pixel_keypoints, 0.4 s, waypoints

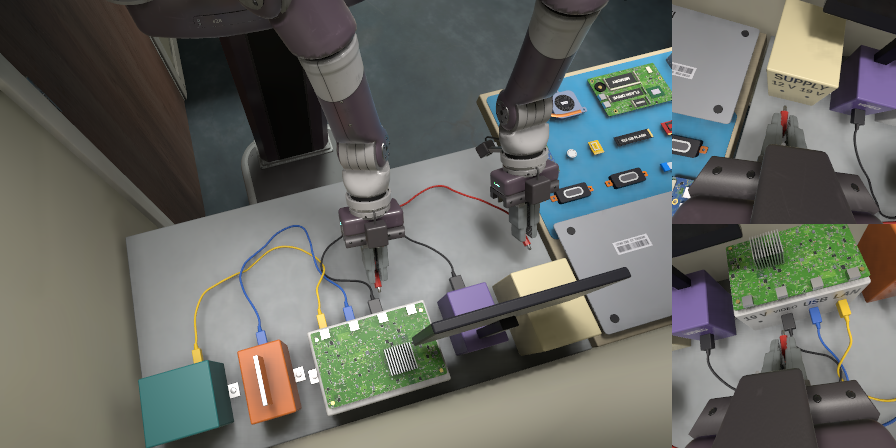R 68 81 747, 13 86 50, -98 19 -7, 10. L 328 11 769, 22 83 51, -94 31 -11, 10. Base. Camera 813, -1 -35 -94

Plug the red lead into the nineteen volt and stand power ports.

R547490518561576517551580517 L673438516666531514676527511 B500500500
